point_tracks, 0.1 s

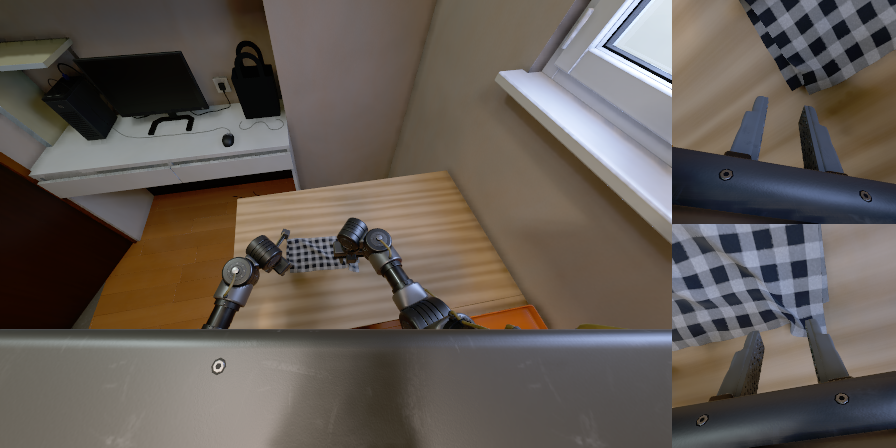R 45 134 844, -2 51 86, 100 -6 6, 40. L -201 142 811, -2 31 95, 76 62 -18, 30. Base. Head 0 58. Camera 845, 0 -53 -85
0: (349.4, 245.2, 0.740)
1: (339.2, 259.2, 0.842)
2: (354.9, 258.1, 0.845)
10: (271.3, 256.7, 0.697)
11: (284.5, 266.7, 0.806)
12: (274.5, 257.7, 0.815)
base: (0.000, 0.000, 0.000)
head: (0.000, 1.014)

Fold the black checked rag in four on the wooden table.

0: (349.9, 243.9, 0.744)
1: (340.1, 258.1, 0.846)
2: (355.0, 257.0, 0.849)
10: (271.3, 256.8, 0.697)
11: (284.4, 266.8, 0.806)
12: (274.5, 257.7, 0.815)
